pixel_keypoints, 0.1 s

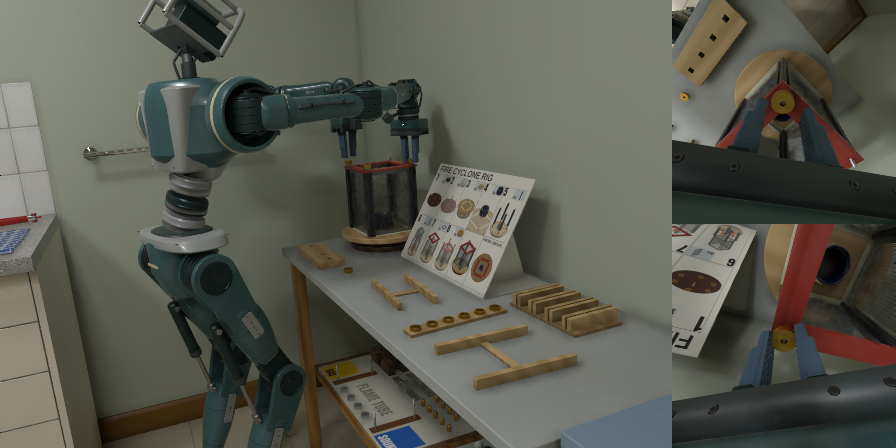R 231 -202 1751, 9 97 23, -75 -9 66, 23. L 42 -228 1834, 8 97 23, 61 -23 76, 36. Base. Camera 1251, -8 -97 -23

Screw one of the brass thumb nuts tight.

R571343500576402504570401496 L509339500 B500500500
